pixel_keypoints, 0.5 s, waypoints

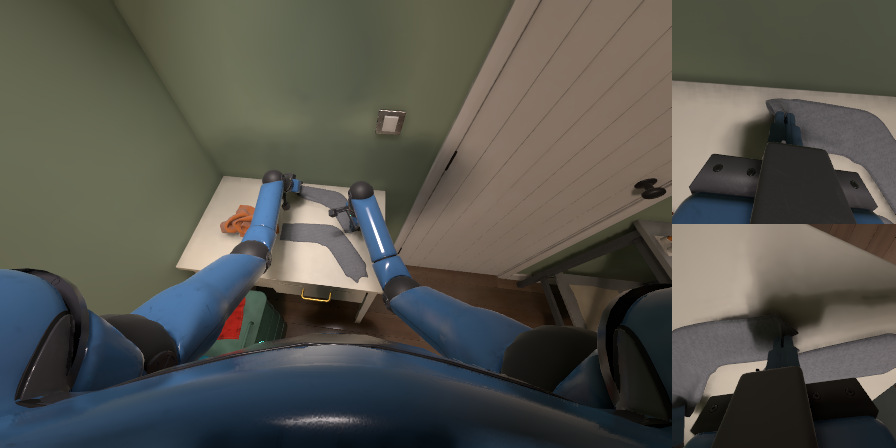R 70 10 889, -3 47 88, 38 82 -43, 2. L -167 -160 993, 21 -5 98, 96 18 -20, 3. Base. Head 1 58. Camera 1648, 0 -53 -85

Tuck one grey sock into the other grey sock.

R526495410521518416523522422 L447443409458461420455460416 B500500500
